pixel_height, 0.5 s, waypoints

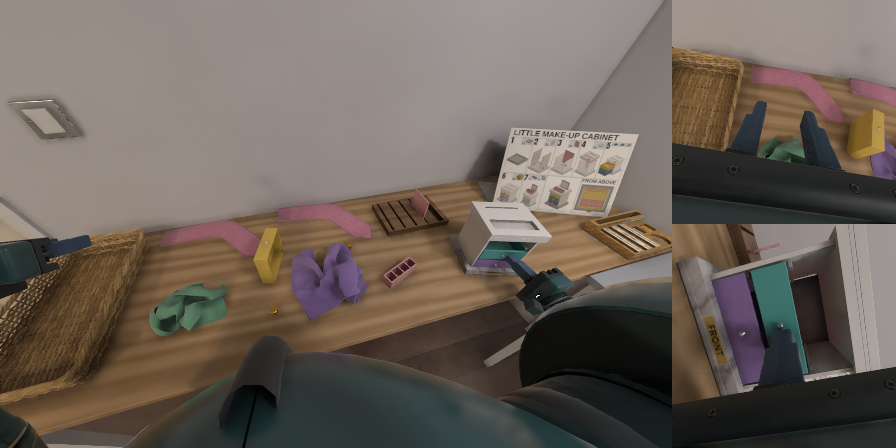R 489 504 380, -24 1 97, 0 -100 1, 0. L -455 286 247, -13 55 82, 99 0 16, 38. Base. Head -15 44. Camera 587, 0 69 72, 100 0 0

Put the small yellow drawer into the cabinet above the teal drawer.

R507272093513486481515 B500500500 E501500
